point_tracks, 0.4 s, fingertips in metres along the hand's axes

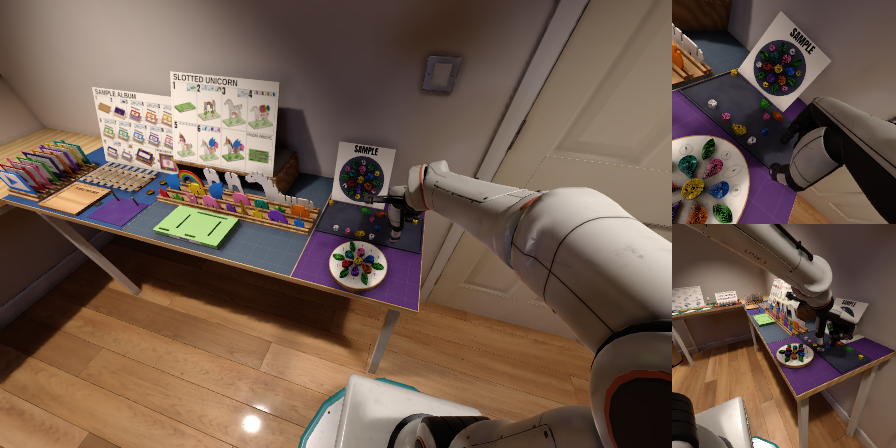R 171 16 746, -1 71 70, 12 -70 71, 25, tips 21 34 176, 22 99 178, 8 62 106, -14 57 94, -31 56 84. Camera 611, 0 -70 -71
0: (399.6, 197.2, 0.662)
1: (392.3, 233.8, 0.730)
2: (391.6, 223.2, 0.762)
3 thumb: (0.021, 0.034, 0.176)
4 index: (0.022, 0.099, 0.178)
5 middle: (0.008, 0.062, 0.106)
6 ring: (-0.014, 0.057, 0.094)
7 little: (-0.031, 0.056, 0.084)

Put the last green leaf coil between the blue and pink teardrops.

0: (406.6, 180.0, 0.716)
1: (400.2, 215.4, 0.786)
2: (397.2, 205.9, 0.818)
7 little: (-0.030, 0.055, 0.084)
